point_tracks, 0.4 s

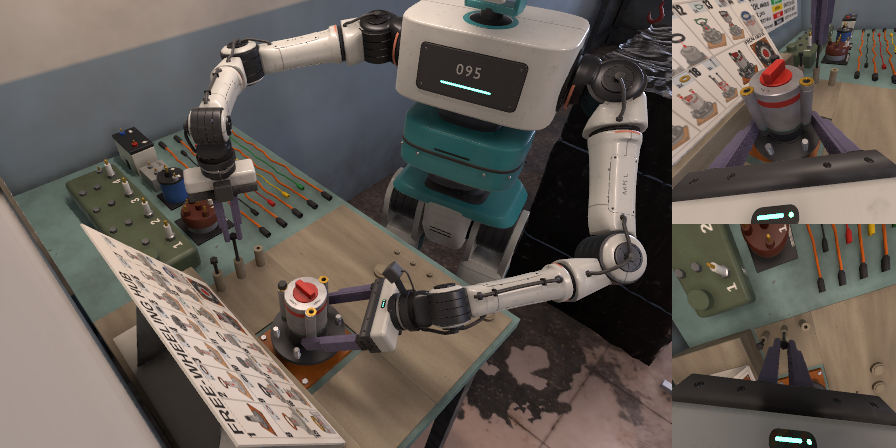R -220 20 940, 0 74 68, 95 -20 22, 14. L -33 185 847, -83 20 51, 28 -65 70, 95. Base. Camera 1602, 1 -73 -68
0: (222.0, 187.9, 0.859)
1: (223.5, 234.2, 0.936)
2: (239.5, 230.9, 0.944)
10: (372.6, 313.5, 0.785)
11: (326.3, 296.4, 0.887)
12: (308.1, 345.1, 0.806)
base: (0.000, 0.000, 0.000)

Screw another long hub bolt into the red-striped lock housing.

0: (220.5, 162.0, 0.798)
1: (224.9, 214.7, 0.873)
2: (236.9, 209.0, 0.886)
10: (373.1, 313.5, 0.785)
11: (326.0, 298.3, 0.884)
12: (309.4, 343.0, 0.809)
